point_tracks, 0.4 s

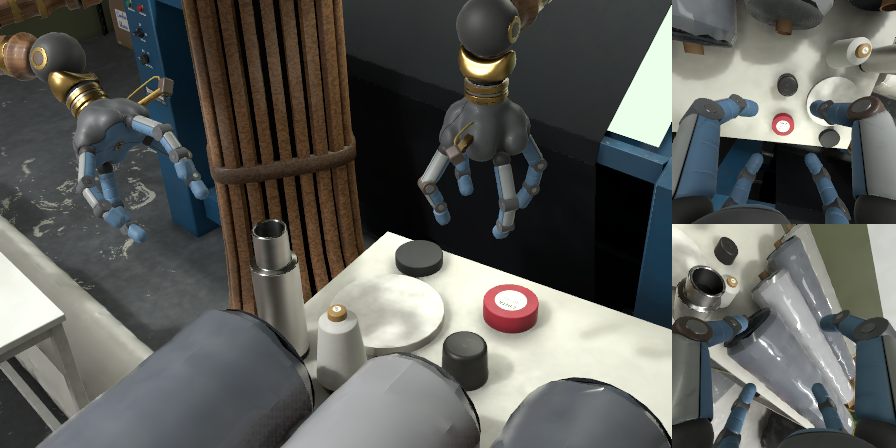R -261 -32 1209, 59 78 -19, -60 27 -76, 139, tips 0 -80 179, 79 0 179, 0 79 179, -79 0 179. L 221 -28 1236, 7 83 56, -96 21 -18, 104, tips 0 62 179, 62 0 179, 0 -62 179, -62 0 179. Camera 1011, -8 -83 -55
0: (114.1, 138.9, 1.232)
1: (197.2, 188.4, 1.270)
2: (115.0, 215.2, 1.149)
3: (0.000, -0.080, 0.179)
4: (0.079, 0.000, 0.179)
5: (0.000, 0.079, 0.179)
6: (-0.079, 0.000, 0.179)
10: (483.8, 133.6, 1.169)
11: (443.0, 212.7, 1.225)
12: (519.8, 196.0, 1.247)
13: (0.000, 0.062, 0.179)
14: (0.062, 0.000, 0.179)
15: (0.000, -0.062, 0.179)
16: (-0.062, 0.000, 0.179)

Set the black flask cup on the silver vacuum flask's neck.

0: (126.5, 172.3, 1.305)
1: (207.5, 214.2, 1.337)
2: (138.5, 228.1, 1.200)
3: (0.000, -0.079, 0.179)
4: (0.080, 0.000, 0.179)
5: (0.000, 0.080, 0.179)
6: (-0.080, 0.000, 0.179)
10: (476.0, 167.1, 1.193)
11: (442.3, 249.4, 1.235)
12: (506.1, 220.8, 1.284)
